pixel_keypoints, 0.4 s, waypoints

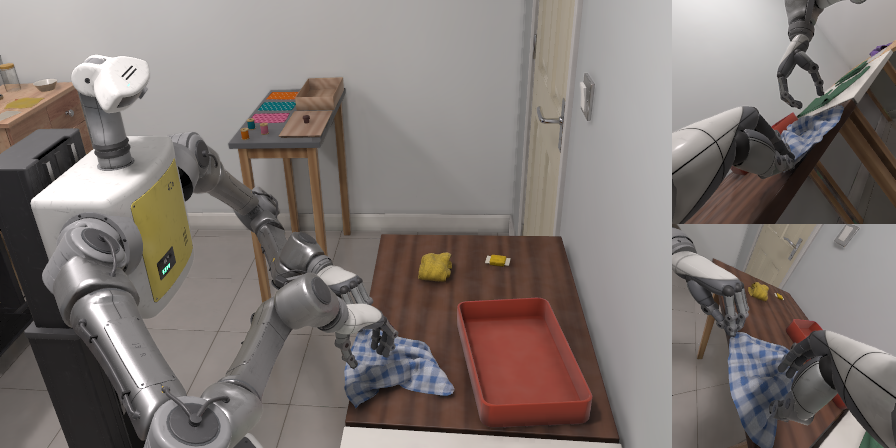R 56 251 1264, 15 84 52, 80 -41 44, 44, tips 14 21 134, 25 81 135, 7 80 135, -11 81 131. L 50 221 1431, 46 89 -3, -48 28 83, 0, tips 18 -47 135, 23 -56 136, 6 -52 135, -11 -51 132. Base. Camera 1681, -8 -88 -47

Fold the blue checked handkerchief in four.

R519619499514704499541678501t500500500m500500500 L514544521529617533534617533t502479491i498515494m500506497r500500500 B500500500
